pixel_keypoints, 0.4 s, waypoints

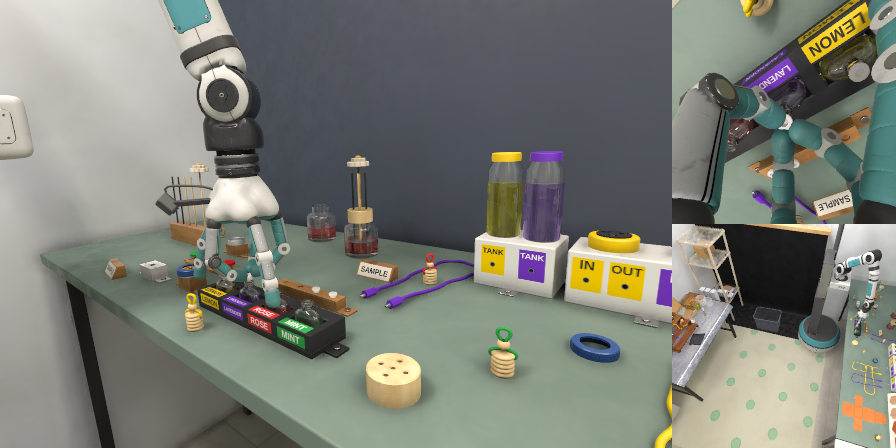R -127 78 560, 5 98 21, 66 -19 73, 6, tips 0 -12 134, 89 -29 146, 8 8 132, -6 7 131, -89 -29 146. Base. Camera 249, -5 -98 -21

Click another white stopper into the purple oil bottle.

R402448496406571500416566492t500505496i501500499m497498498r502499499l499500499 B500500500
